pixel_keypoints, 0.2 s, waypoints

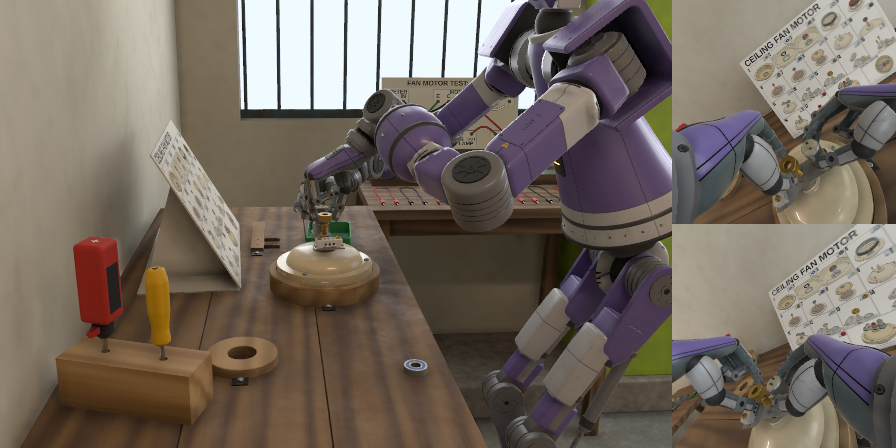R -31 -23 1364, 5 63 -78, -100 1 -6, 21, tips 15 28 124, 24 64 126, 6 63 124, -10 43 56. L -24 -18 1311, -6 96 28, 99 2 16, 13, tips 15 -25 124, 16 -60 125, 6 -45 62, -10 -43 56. Base. Camera 509, 1 -96 -29

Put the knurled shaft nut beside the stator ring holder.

R482428500490481500476481500t500499500i500499500m500499500r500500500 L489372494491467493481468495t501488497i502512496m500500500r500501500 B500500500
